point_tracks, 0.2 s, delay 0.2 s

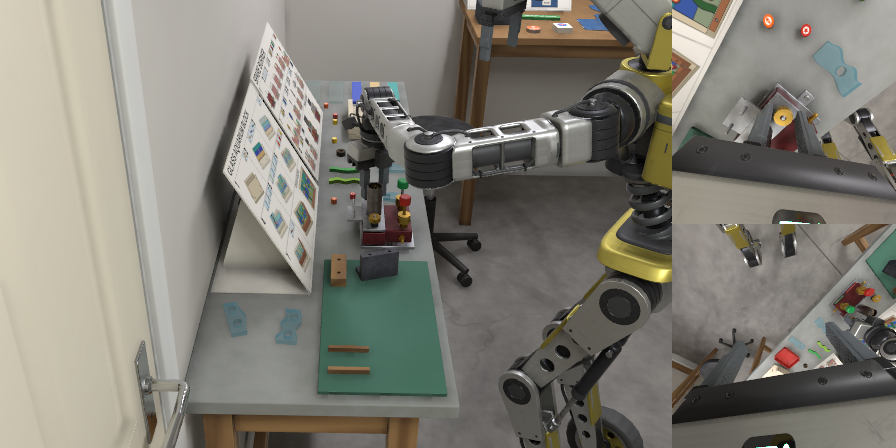R 343 -371 1617, -1 85 52, -62 40 -67, 110. L 82 -71 1679, -1 85 52, 89 -23 40, 32. Camera 889, 1 -85 -52
0: (505.5, -11.4, 1.554)
1: (512.6, 38.9, 1.661)
2: (482.8, 54.2, 1.573)
10: (374.9, 140.3, 1.616)
11: (383.0, 187.8, 1.689)
12: (362.3, 192.9, 1.669)

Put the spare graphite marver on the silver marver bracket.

10: (375.8, 114.7, 1.585)
11: (381.4, 164.1, 1.659)
12: (365.6, 169.2, 1.637)
